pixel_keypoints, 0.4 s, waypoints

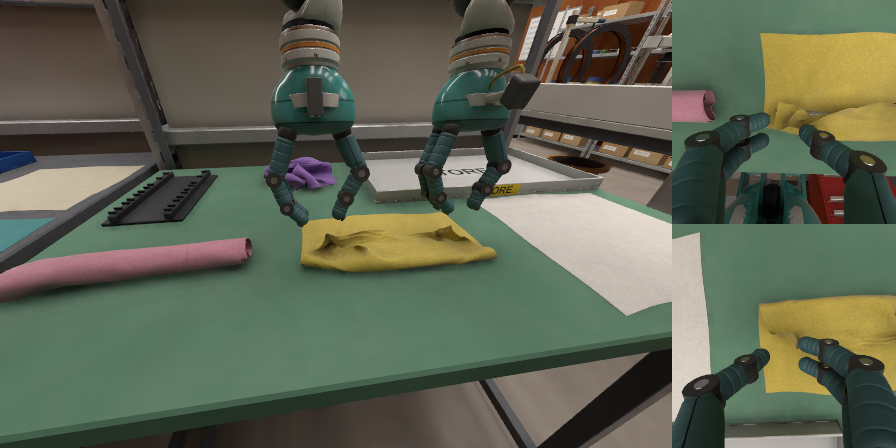R 165 -33 323, 3 95 32, -99 7 -11, 28, tips 0 -23 145, 12 22 146, -12 22 146. L -20 -18 295, 4 95 32, 99 -8 11, 28, tips 0 24 145, 12 -22 146, -12 -22 146. Base. Head -9 31. Camera 201, 0 -85 -52

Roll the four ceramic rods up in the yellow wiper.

R637309477639457495603460494t500500500i500500500m500500500 L475311479502473496463477496t500500500i500500500m500500500 B500500500 E500498
